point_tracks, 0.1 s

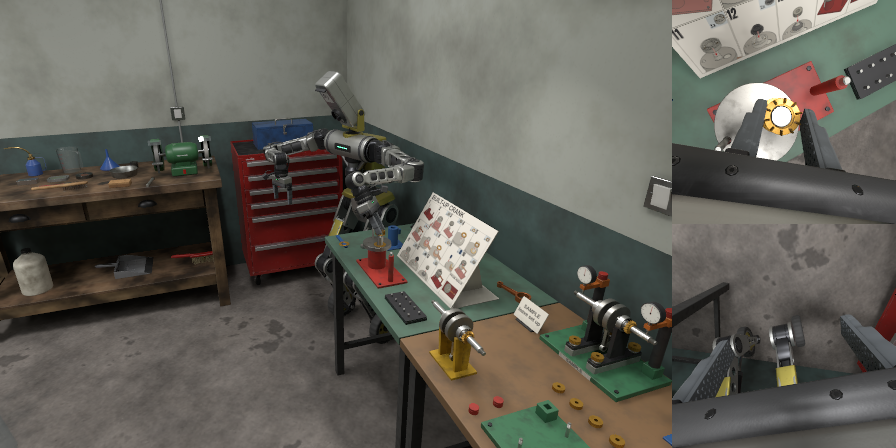R -269 -127 2266, 2 92 38, -66 -28 70, 110. L 167 21 1692, 46 88 12, -34 30 -89, 35. Base. Camera 850, -2 -92 -39
0: (280.5, 175.1, 2.221)
1: (289.5, 201.0, 2.221)
2: (274.8, 195.0, 2.312)
10: (364.8, 200.5, 1.678)
11: (377.0, 230.8, 1.667)
12: (380.8, 226.3, 1.717)
base: (0.000, 0.000, 0.000)

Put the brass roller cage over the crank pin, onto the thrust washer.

0: (280.5, 175.1, 2.220)
1: (289.6, 201.0, 2.221)
2: (274.9, 195.0, 2.312)
10: (364.7, 200.8, 1.679)
11: (377.1, 230.9, 1.670)
12: (380.8, 226.9, 1.713)
